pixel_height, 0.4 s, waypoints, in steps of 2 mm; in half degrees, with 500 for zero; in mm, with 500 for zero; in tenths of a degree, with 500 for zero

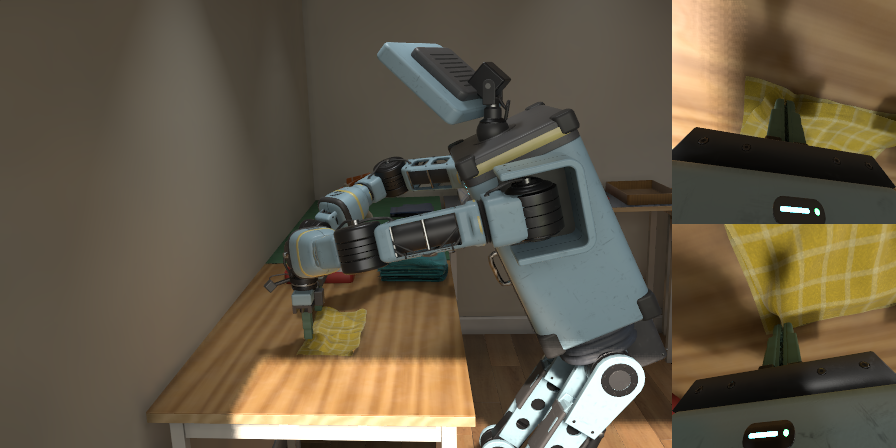R -84 618 1712, -2 100 -2, -13 -2 -99, 2. L -104 618 1515, 1 100 0, 12 0 99, 2. Base. Camera 1430, -1 22 98, 100 6 0

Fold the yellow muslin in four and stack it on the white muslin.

R319309399504500500499 L308338399500500500499 B500500500
